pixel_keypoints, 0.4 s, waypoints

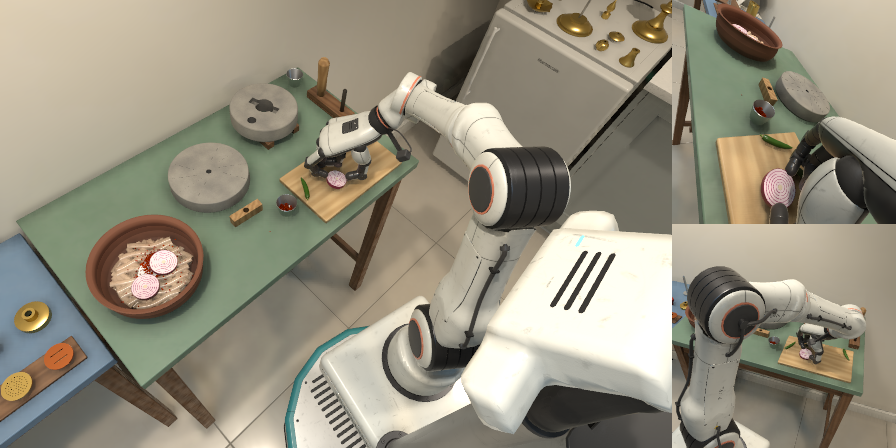R 0 -116 1095, -11 53 84, -99 -7 -8, 24, tips 23 35 155, 24 97 155, 9 62 97, -14 57 87, -30 58 78. Base. Camera 886, 11 -53 -84

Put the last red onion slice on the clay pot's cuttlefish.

R502354436502410442490408443t501508497i501493499m500500494r499502494l500502495 B500500500
